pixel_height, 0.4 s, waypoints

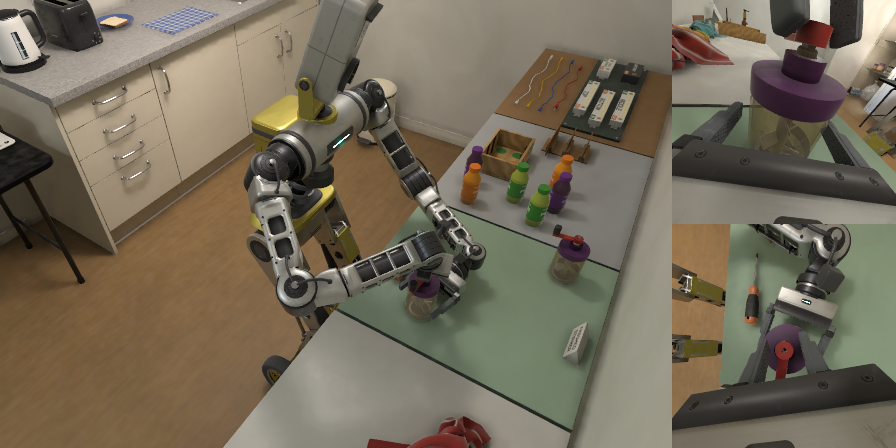R 226 921 826, 16 87 47, 94 0 -33, 42. L 214 1025 816, -79 18 -59, -60 0 80, 110. Base. Camera 1079, 0 68 74, 100 0 0

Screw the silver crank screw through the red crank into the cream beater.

R426270157 L429289060502500499500 B500500500
